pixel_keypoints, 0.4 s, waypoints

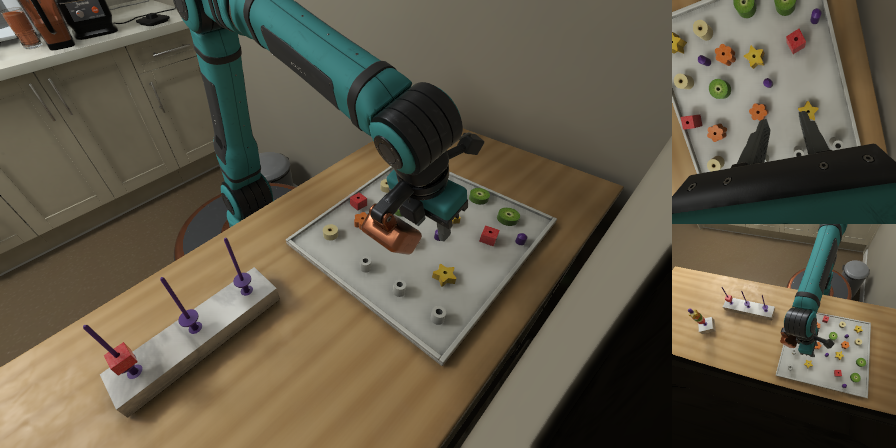R 162 2 596, 31 51 80, 66 49 -56, 42. Camera 540, -6 -72 -70

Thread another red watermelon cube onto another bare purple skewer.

R669443617641487599674502619
